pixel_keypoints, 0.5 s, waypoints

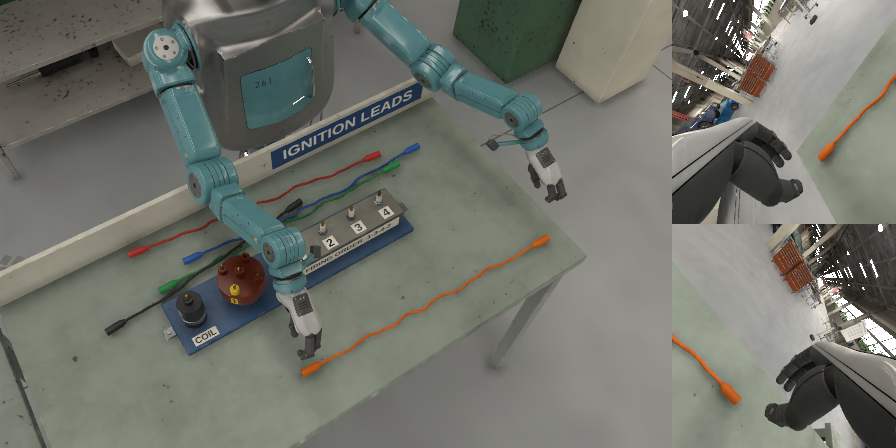R -74 244 1325, -19 67 72, 51 69 -51, 30, tips 15 24 124, 21 70 125, 4 69 125. L 504 -82 1544, 23 46 86, -51 -69 51, 30, tips 15 -25 124, 21 -70 125, 4 -69 125. Base. Camera 1390, 2 -54 -84

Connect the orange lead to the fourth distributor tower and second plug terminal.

R475647548460677546471708544t500500500 L700438540690463538705487537t500500500 B500500500
